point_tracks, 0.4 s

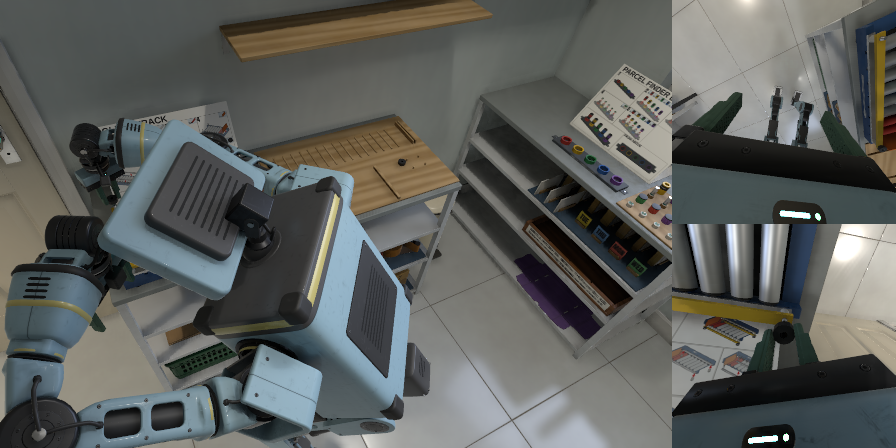R -664 -79 1305, -7 66 75, -67 53 -53, 28. L -454 157 905, -7 66 75, 18 -73 66, 110. Base. Camera 1880, 7 -66 -75
0: (96.6, 165.6, 1.215)
1: (117.6, 192.3, 1.318)
2: (102.4, 200.3, 1.293)
10: (93.2, 265.3, 0.815)
11: (128.6, 273.9, 0.948)
12: (96.2, 327.7, 0.863)
base: (0.000, 0.000, 0.000)

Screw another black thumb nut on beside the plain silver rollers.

0: (98.7, 170.1, 1.228)
1: (117.7, 197.0, 1.328)
2: (105.8, 203.4, 1.308)
10: (93.2, 265.3, 0.815)
11: (128.6, 273.9, 0.948)
12: (96.2, 327.8, 0.862)
